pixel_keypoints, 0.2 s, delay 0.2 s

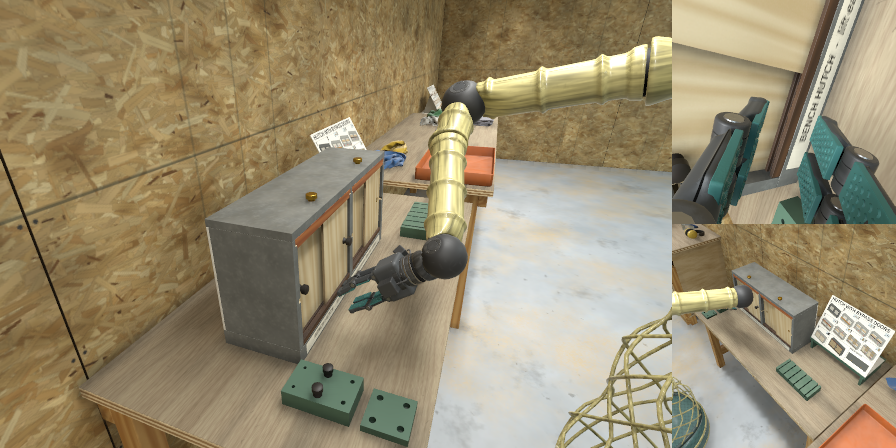R 39 160 855, -73 42 53, 56 82 13, 35. Base. Camera 632, -1 -91 -42

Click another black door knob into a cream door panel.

R541586441499620452517646442 B500500500
